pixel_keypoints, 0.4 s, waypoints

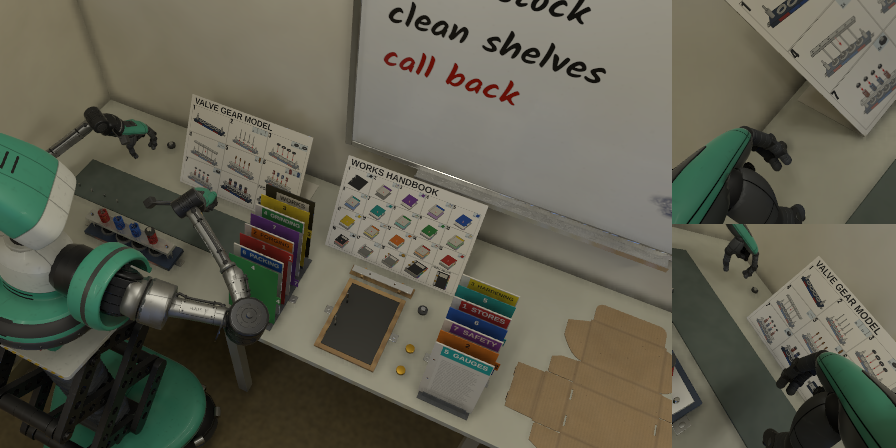R -383 -21 1727, -3 59 81, 1 -81 59, 48, tips 15 16 124, 24 78 126, 6 78 125, -10 40 66, -22 39 60. L -626 -241 2005, -3 60 80, -68 58 -46, 47, tips 15 -16 125, 24 -77 125, 6 -78 125, -10 -40 66, -21 -39 60. Base. Camera 1576, 3 -60 -80

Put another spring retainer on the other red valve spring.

R357447500362504499365471502t500499500i500500500m500500500r500500499l500500500 L328334554327380552342365552t500500500i500500500m500500500r500500500l500500500 B500500500
